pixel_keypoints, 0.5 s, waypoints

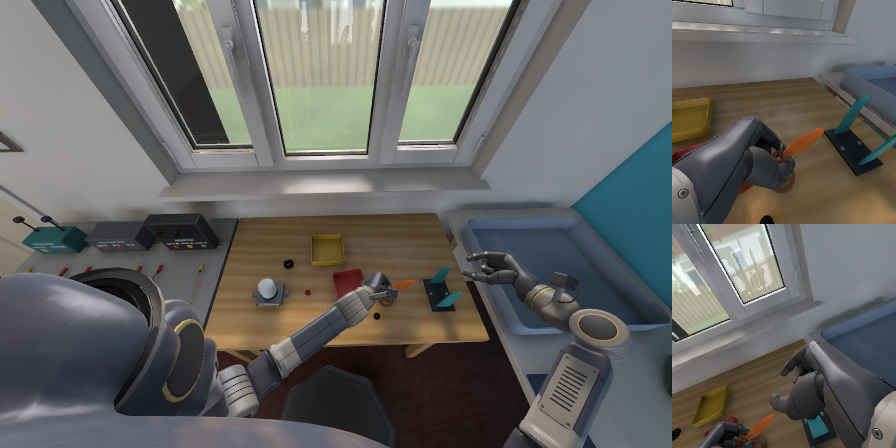R 346 108 576, -70 4 71, 51 -67 54, 17, tips 15 24 125, 15 69 125, 6 43 74, -10 40 66, -21 39 60. L 181 223 741, 64 50 58, -1 76 -65, 0, tips 19 -40 122, 17 -52 124, 7 -45 62, -10 -43 56, -22 -42 51. Base. Camera 787, 0 -63 -78

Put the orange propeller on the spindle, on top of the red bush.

R694568499631571496634551503t500499500i500500500m500500500r500500501l500500500 L532579506553602508552593507t497491497i502510496m500500500r500500500l500500500 B500500500
